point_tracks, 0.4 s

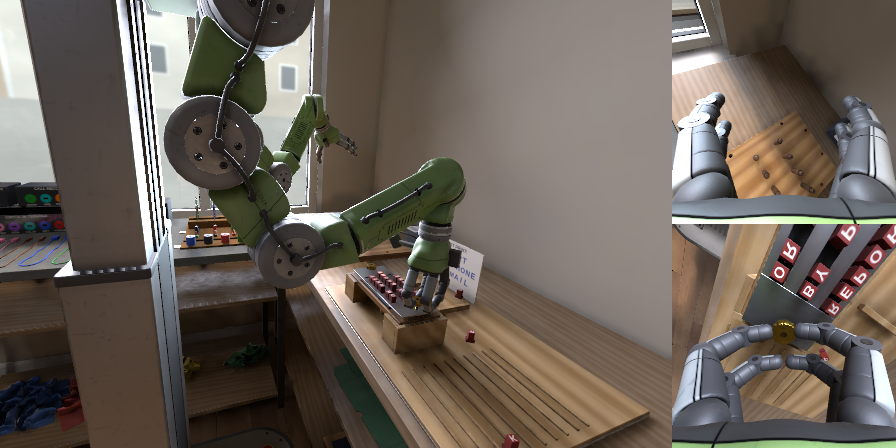R 179 169 636, -5 96 28, 60 -19 78, 19, tips 18 -17 131, 18 18 131, -18 9 127, -18 -9 127. L 3 -281 1252, 32 42 85, 95 -13 -30, 126, tips 18 74 147, 18 -74 147, -18 -74 147, -18 74 147. Base. Camera 425, 5 -96 -27
0: (430.9, 250.8, 0.603)
1: (419.4, 310.0, 0.621)
2: (426.7, 302.3, 0.652)
3: (0.018, -0.017, 0.131)
4: (0.018, 0.018, 0.131)
5: (-0.018, 0.009, 0.127)
6: (-0.018, -0.009, 0.127)
10: (325.3, 132.9, 1.151)
11: (353.4, 149.2, 1.231)
12: (318.8, 156.3, 1.274)
13: (0.018, 0.074, 0.147)
14: (0.018, -0.074, 0.147)
15: (-0.018, -0.074, 0.147)
16: (-0.018, 0.074, 0.147)
base: (0.000, 0.000, 0.000)

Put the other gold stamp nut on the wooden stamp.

0: (430.7, 253.2, 0.605)
1: (420.6, 310.7, 0.628)
2: (425.1, 305.8, 0.647)
3: (0.018, -0.010, 0.127)
4: (0.018, 0.005, 0.124)
5: (-0.018, 0.006, 0.125)
6: (-0.018, -0.007, 0.125)
10: (325.3, 132.9, 1.151)
11: (353.4, 149.2, 1.231)
12: (318.8, 156.4, 1.274)
